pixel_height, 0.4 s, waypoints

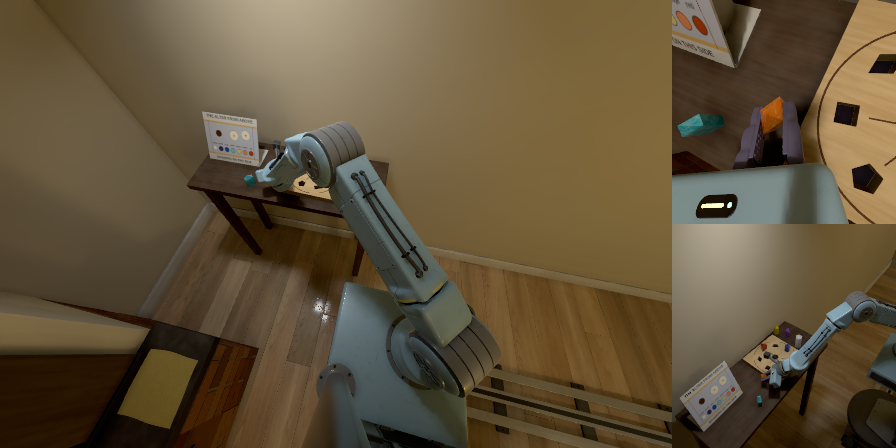R -223 650 613, -24 65 72, 95 0 32, 19. Camera 698, 0 87 50, 100 0 0

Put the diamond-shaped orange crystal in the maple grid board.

R285158085500531500491
